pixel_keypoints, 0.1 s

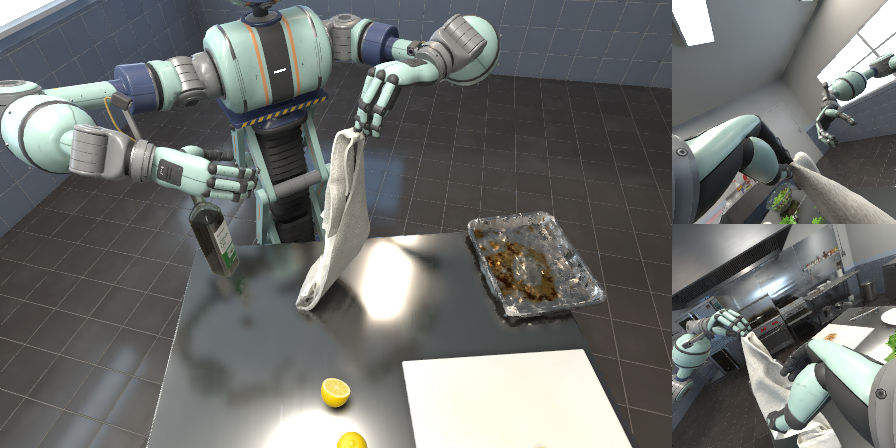R -167 -101 713, 62 -15 77, 72 49 -48, 55, tips 15 11 124, 21 82 126, 4 82 125, -12 82 122. L 48 -157 667, -44 86 26, 63 9 77, 0, tips 15 -41 125, 22 -53 127, 7 -44 124, -12 -47 122. Camera 842, -5 -69 -72

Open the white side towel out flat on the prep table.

R345435512394405502420429507t501500500i500500500m500500500r500501500 L570216465534329462527323460t505466483i497524489m498507496r500499500
